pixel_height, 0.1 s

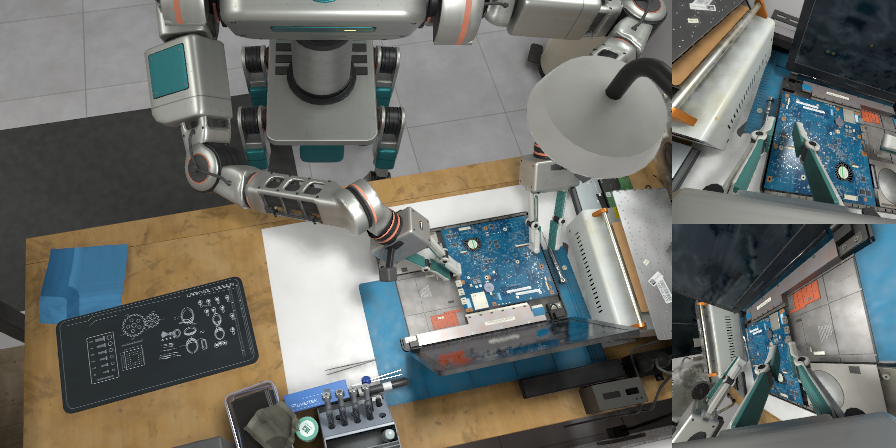R 252 1078 383, 72 66 -19, -69 71 -15, 16. L 452 1075 445, 8 71 -70, -97 -9 -21, 31. Camera 1135, 3 91 41, 100 -3 0

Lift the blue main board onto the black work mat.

R448270054 L542241057
